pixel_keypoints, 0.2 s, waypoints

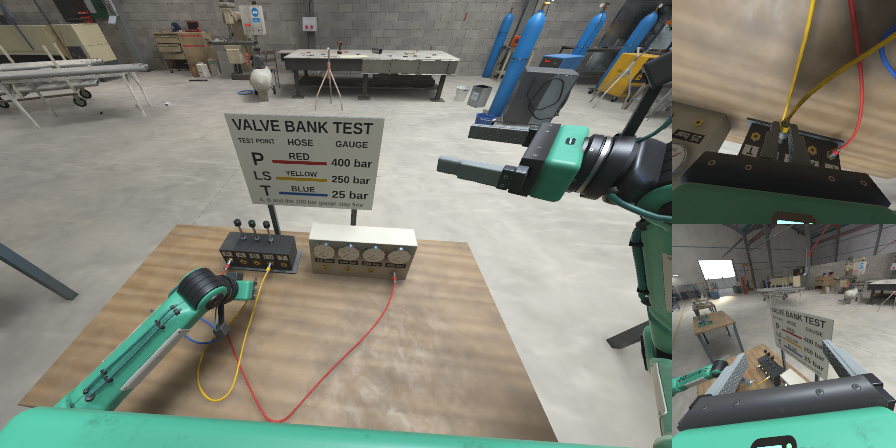R 188 -113 328, -74 -36 57, 65 -57 50, 110. L -260 202 678, 12 30 95, -99 1 12, 14. Base. Camera 706, 0 -73 -68

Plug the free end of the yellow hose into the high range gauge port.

R736408500608413500641360499 L430603484443602486450603488 B500500500
